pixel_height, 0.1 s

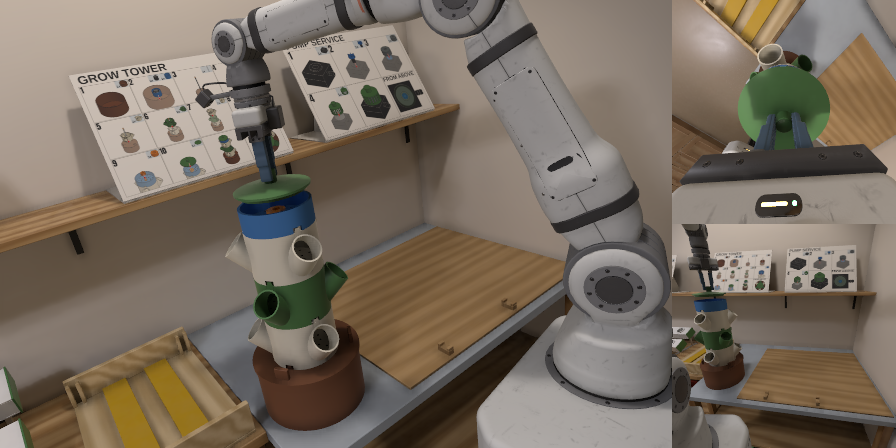R -155 195 817, 0 100 0, 12 0 99, 22. Camera 698, -6 36 93, 99 16 0

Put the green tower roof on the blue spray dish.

R268175496500500500478
